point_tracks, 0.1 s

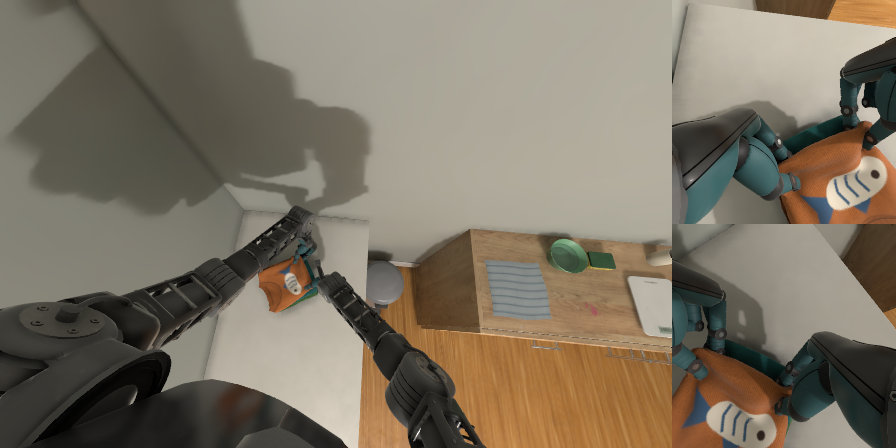R -98 230 958, -75 30 58, 60 -4 80, 1, tips 10 32 125, 24 46 124, 7 51 126, -10 43 56. L -144 139 990, -53 74 41, -63 -2 -78, 4, tips 18 -29 125, 24 -48 125, 6 -47 124, -11 -43 56. Base. Camera 1038, 0 -36 -93
0: (332.8, 278.4, 0.888)
1: (307.0, 284.7, 0.950)
2: (310.8, 283.4, 0.967)
3: (0.010, 0.032, 0.125)
4: (0.024, 0.046, 0.124)
5: (0.007, 0.051, 0.126)
6: (-0.010, 0.043, 0.056)
10: (313.2, 236.6, 0.941)
11: (295.6, 259.1, 0.981)
12: (300.1, 258.6, 1.000)
13: (0.018, -0.029, 0.125)
14: (0.024, -0.048, 0.125)
15: (0.006, -0.047, 0.124)
16: (-0.011, -0.043, 0.056)
base: (0.000, 0.000, 0.000)

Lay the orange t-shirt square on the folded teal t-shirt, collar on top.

0: (332.8, 278.4, 0.888)
1: (307.1, 284.7, 0.950)
2: (310.8, 283.5, 0.966)
3: (0.019, 0.069, 0.108)
4: (0.018, 0.033, 0.117)
5: (0.005, 0.034, 0.116)
6: (-0.010, 0.042, 0.056)
10: (313.2, 236.6, 0.941)
11: (296.0, 259.0, 0.982)
12: (299.8, 258.6, 0.998)
13: (0.019, -0.065, 0.110)
14: (0.018, -0.032, 0.117)
15: (0.004, -0.034, 0.117)
